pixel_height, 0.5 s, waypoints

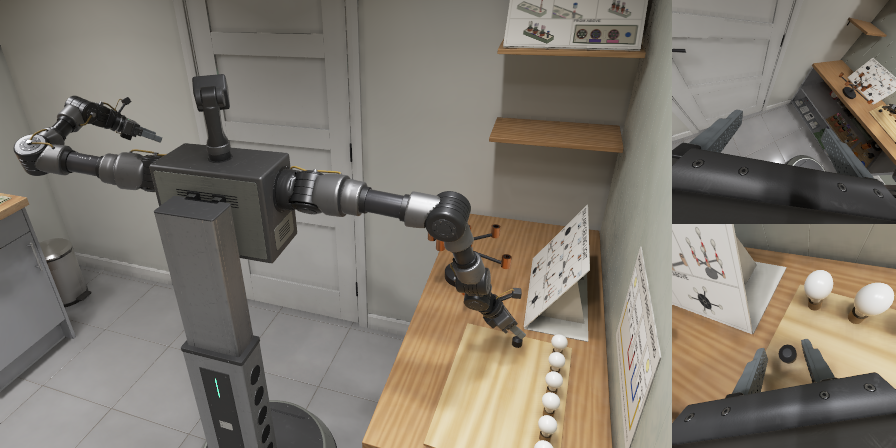R 491 1109 1238, 65 75 12, 19 0 -98, 48. L -712 667 1874, 76 56 34, 49 -13 -86, 110. Base. Camera 1186, -3 50 87, 100 5 0

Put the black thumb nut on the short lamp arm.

R517339028501500499499 L154135519 B500500500
